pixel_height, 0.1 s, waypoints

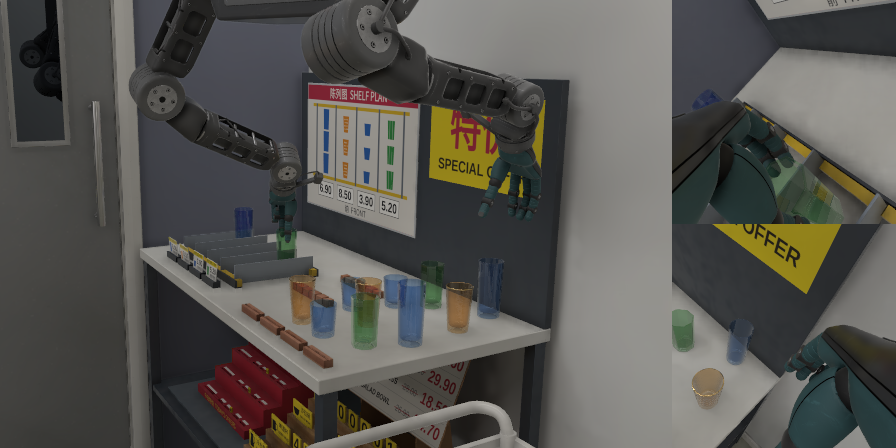R 297 249 1318, -24 97 3, 65 14 74, 96, tips 15 -12 123, 21 106 124, 4 106 125, -13 107 122. L -120 416 1857, -2 100 0, 14 0 -99, 47, tips 16 -14 124, 24 -76 125, 6 -76 125, -11 -43 55. Base. Camera 519, 0 20 98, 100 -1 0

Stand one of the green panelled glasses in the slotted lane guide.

R499210270 L286234100500500500485t501483497i499508499m500510498r500500500 B500500500
